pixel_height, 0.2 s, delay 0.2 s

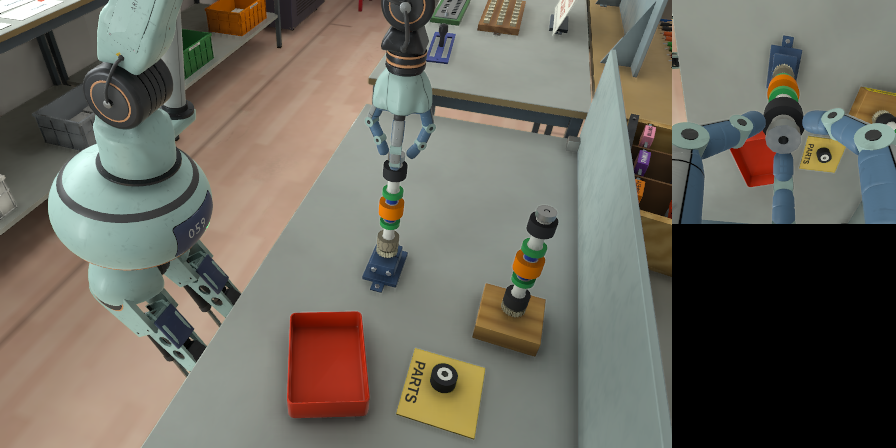R 107 476 742, 0 100 0, 76 0 -65, 36, tips 0 -26 146, 23 13 147, -23 13 146. Base. Camera 745, 1 65 76, 100 -1 0

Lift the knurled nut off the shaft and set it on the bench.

R396152269501597499499t500500500i500500500m500500500
